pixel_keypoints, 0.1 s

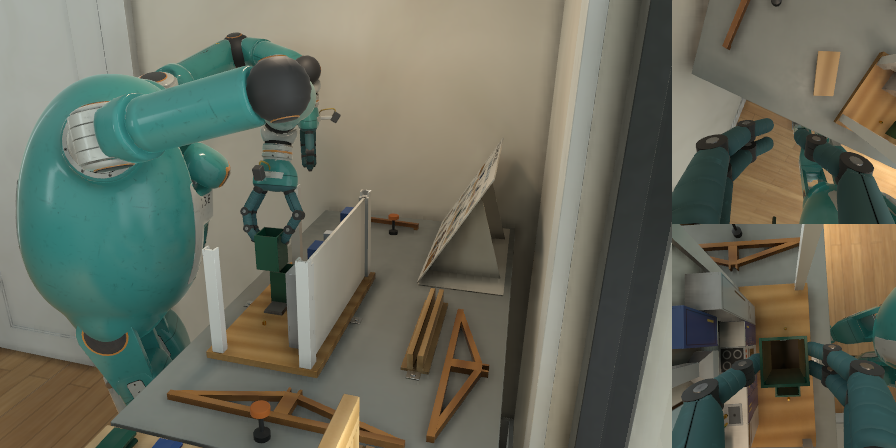R -127 22 1118, -8 100 3, -95 -8 29, 43, tips 0 -30 145, 12 30 146, -12 30 146. L -69 -159 1490, 2 94 35, 10 35 -93, 22, tips 0 20 146, 12 -19 146, -12 -19 146. Base. Camera 584, -1 -94 -35

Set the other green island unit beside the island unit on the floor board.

R439459518446550521424547516t500516495i500487497m500486497 L471339500473411497472404502t500500500i500500500m500500500 B500500500
